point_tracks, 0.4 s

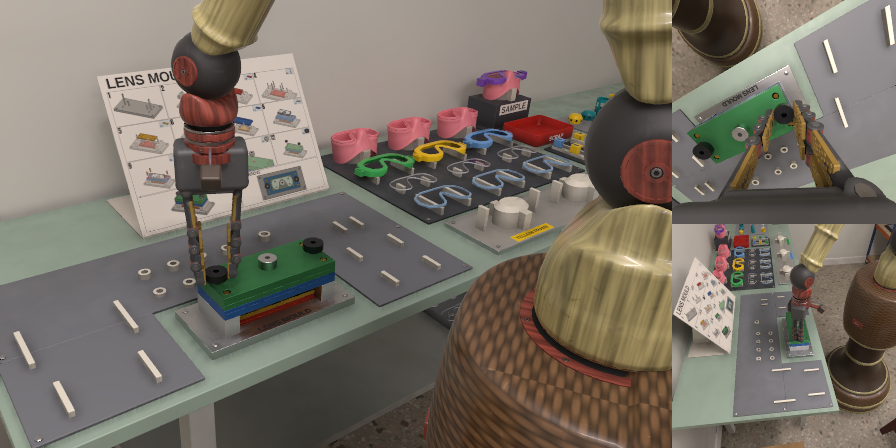R -168 55 900, -5 89 46, -98 6 -21, 30. Base. Camera 573, 4 -89 -46
0: (211.2, 184.0, 0.845)
1: (232.9, 261.5, 0.906)
2: (196.7, 264.0, 0.895)
base: (0.000, 0.000, 0.000)

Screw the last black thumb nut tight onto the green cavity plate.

0: (211.9, 184.8, 0.845)
1: (224.6, 268.2, 0.890)
2: (207.0, 259.3, 0.909)
